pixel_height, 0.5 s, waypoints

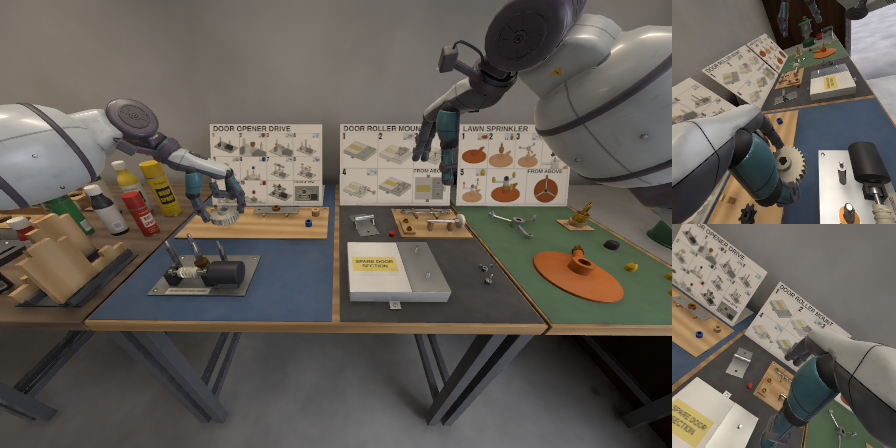R 213 172 484, 0 100 0, -8 0 100, 119, tips 21 -14 152, 30 130 154, 6 130 155. L -297 308 510, 11 98 -15, -89 3 -46, 41, tips 22 -15 153, 22 -97 155, 9 -55 79. Base. Head -5 34. Camera 431, 0 57 82, 100 0 0

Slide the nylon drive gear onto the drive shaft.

R431163259500500500500t500500500 L183215161499497500485t501482498i502517498m500499500 B500500500 E499500
